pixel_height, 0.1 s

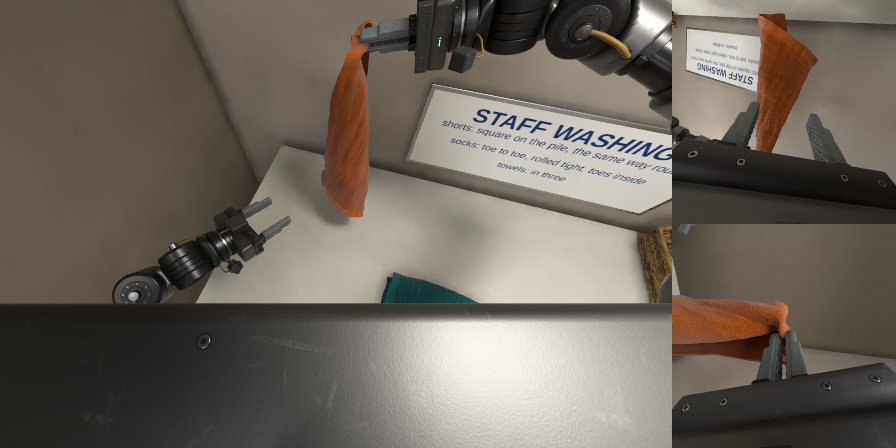R 53 235 452, -97 22 13, -24 -95 -20, 7. L -140 520 296, 70 21 68, -70 0 72, 60. Base. Head 0 63. Camera 817, 0 89 45, 100 0 0

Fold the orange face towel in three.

R368039582516494499499 L274210297500503500500 B500500500 E499500
